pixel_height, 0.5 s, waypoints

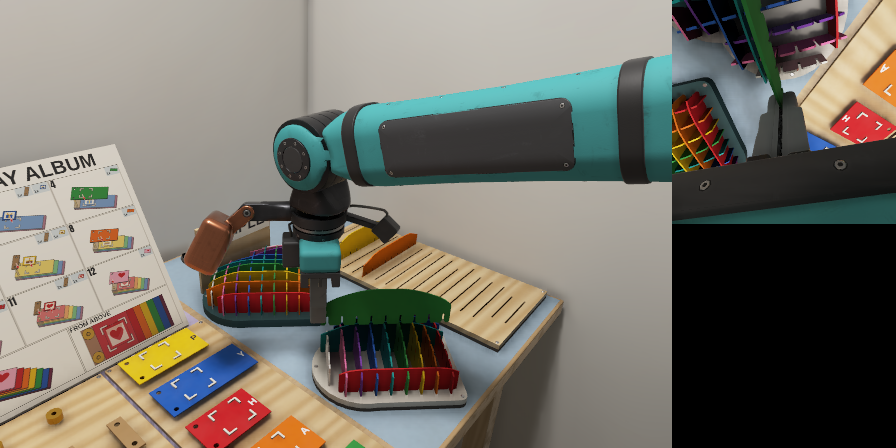R -12 397 549, 1 100 0, 8 0 -100, 1. Base. Camera 482, 1 44 90, 100 -3 0

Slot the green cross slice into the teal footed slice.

R318334047500500501499 B500500500
